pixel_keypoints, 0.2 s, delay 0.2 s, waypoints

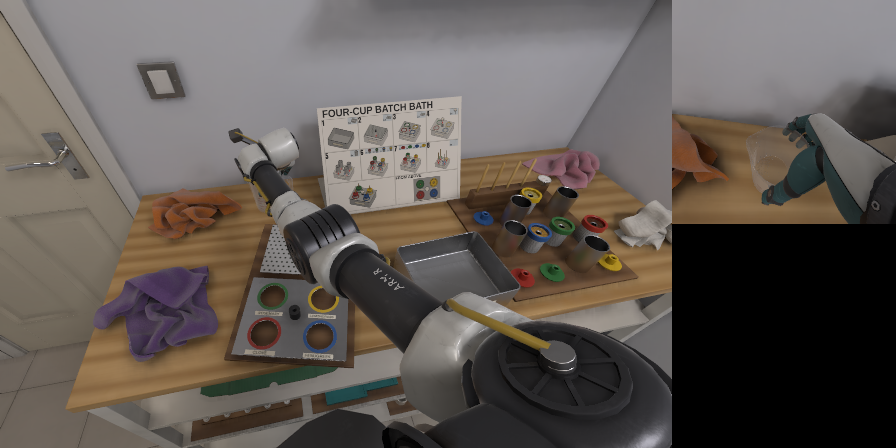R -198 -125 884, -37 62 69, 11 -71 69, 87, tips 15 -7 124, 21 96 125, 4 94 126, -13 87 122, -28 91 108. Base. Head -37 45. Camera 638, 1 -70 -71

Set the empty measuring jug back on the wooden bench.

R441385502426450507435419497t502526504i498478501m501489499r501499500l500500500 B500500500 E502501
